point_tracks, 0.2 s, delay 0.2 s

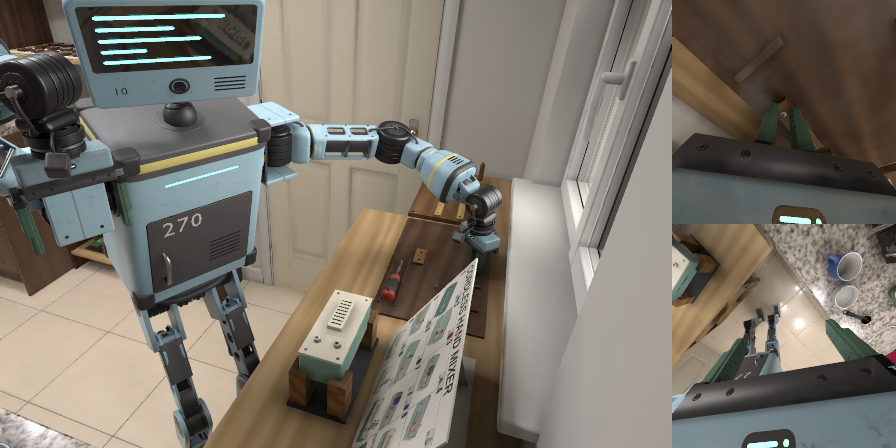R -367 9 657, -2 87 50, -75 32 -58, 110. L 390 118 1262, 6 84 53, -36 -48 80, 18. Base. Camera 760, 2 -87 -50
0: (59.5, 151.4, 0.598)
1: (128.6, 215.4, 0.695)
2: (32.6, 244.7, 0.620)
10: (478.9, 229.2, 1.198)
11: (470.3, 261.4, 1.277)
12: (478.5, 268.8, 1.247)
base: (0.000, 0.000, 0.000)

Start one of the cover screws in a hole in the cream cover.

0: (59.6, 151.7, 0.597)
1: (128.6, 215.7, 0.695)
2: (32.6, 245.1, 0.620)
10: (478.7, 229.9, 1.198)
11: (472.0, 263.8, 1.270)
12: (476.4, 267.7, 1.254)
